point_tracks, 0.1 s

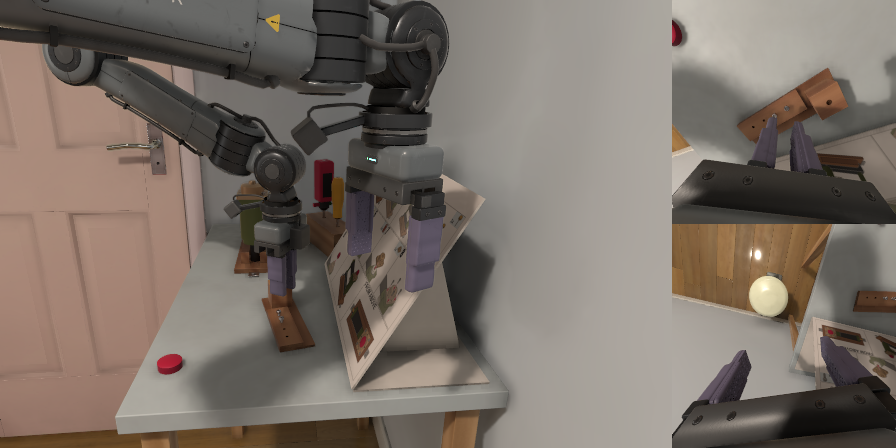R 54 37 456, -2 95 31, -51 -27 82, 94. L -93 107 757, -2 95 31, 42 -27 87, 21. Base. Camera 414, 2 -95 -31
0: (392.5, 143.9, 0.419)
1: (422.1, 278.2, 0.410)
2: (356.5, 241.3, 0.503)
10: (280.6, 218.5, 0.720)
11: (287.9, 279.0, 0.775)
12: (275.7, 288.2, 0.740)
base: (0.000, 0.000, 0.000)

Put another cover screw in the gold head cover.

0: (392.6, 143.9, 0.419)
1: (422.0, 278.1, 0.410)
2: (356.4, 241.2, 0.503)
10: (282.0, 232.4, 0.711)
11: (289.1, 292.7, 0.766)
12: (277.3, 302.7, 0.730)
